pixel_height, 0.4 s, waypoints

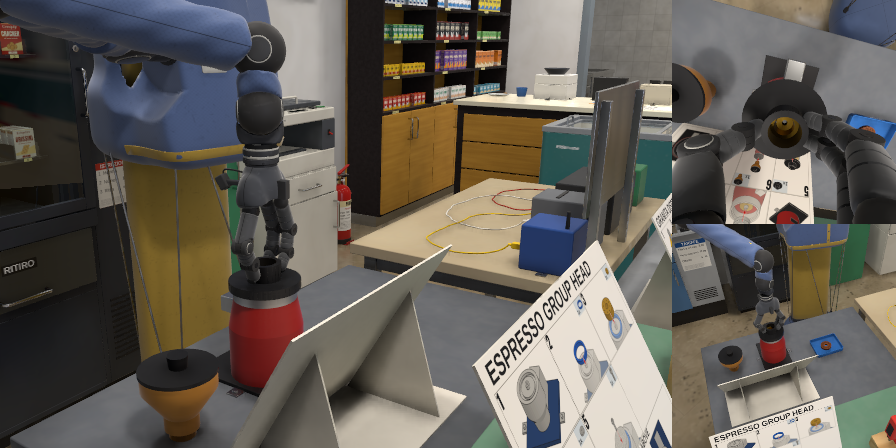R -124 379 1067, 0 100 0, 42 0 91, 47, tips 0 -36 176, 15 34 178, -15 33 178. Base. Camera 588, 0 28 96, 100 0 0

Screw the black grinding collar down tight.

R264263210500590500485t500544480i500466488m500465487 B500501500
